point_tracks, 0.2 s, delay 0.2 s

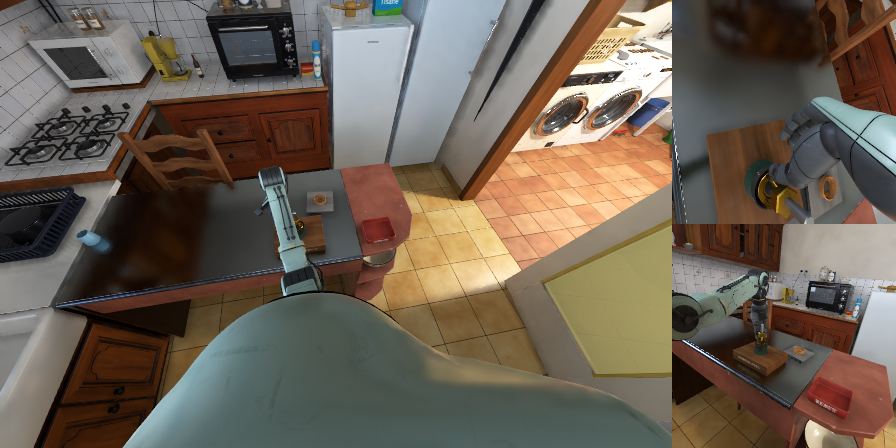R -211 -14 923, 37 64 68, -71 -28 65, 45, tips 19 26 149, 27 90 150, 5 91 150, -16 91 146. Camera 852, 0 -57 -82
0: (267.0, 199.0, 0.842)
1: (288.2, 221.8, 0.902)
2: (279.4, 217.5, 0.944)
3: (0.019, 0.026, 0.149)
4: (0.027, 0.090, 0.150)
5: (0.005, 0.091, 0.150)
6: (-0.016, 0.091, 0.146)

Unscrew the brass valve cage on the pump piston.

0: (278.3, 203.5, 0.805)
1: (294.2, 226.5, 0.888)
2: (284.0, 216.8, 0.922)
3: (0.022, 0.021, 0.148)
6: (-0.016, 0.091, 0.145)
